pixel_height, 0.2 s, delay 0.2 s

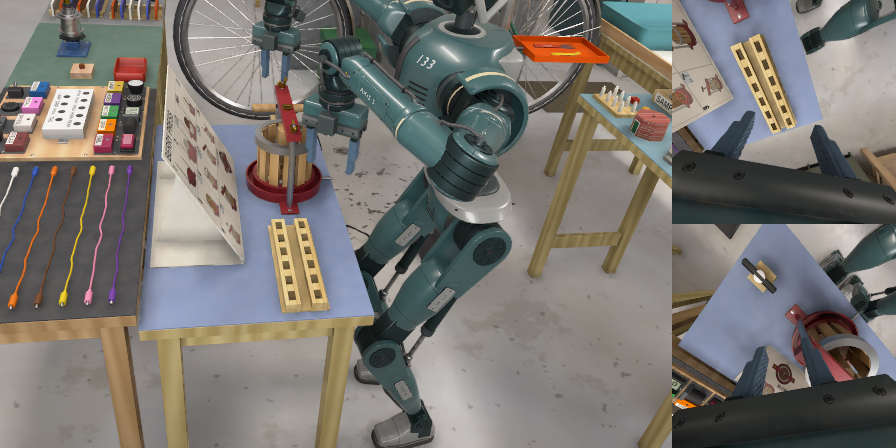R -93 645 1496, -1 100 0, 92 0 -38, 41. L 48 611 1036, 1 100 0, 92 0 -40, 70. Base. Camera 872, 6 59 81, 100 -9 0

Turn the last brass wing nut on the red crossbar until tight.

R277080227500484500501 L330160261 B500500500
